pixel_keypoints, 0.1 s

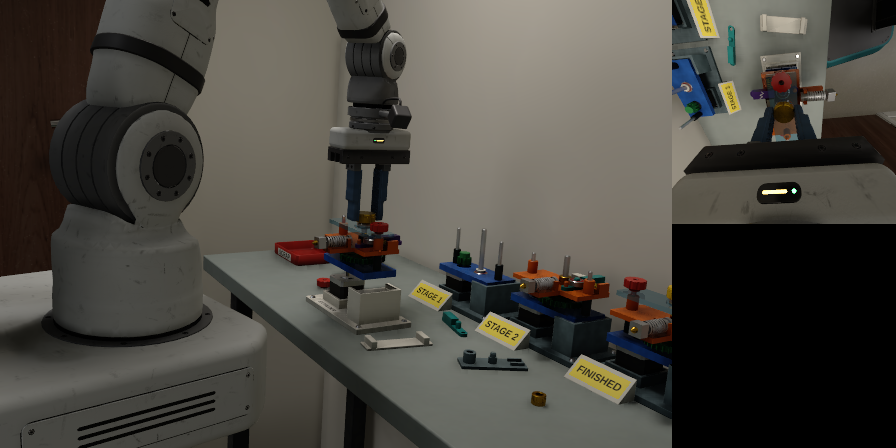R 43 -18 1053, -6 98 19, -89 4 -46, 28. Base. Camera 349, 5 -98 -20

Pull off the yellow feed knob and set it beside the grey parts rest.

R534360500533483494522483506
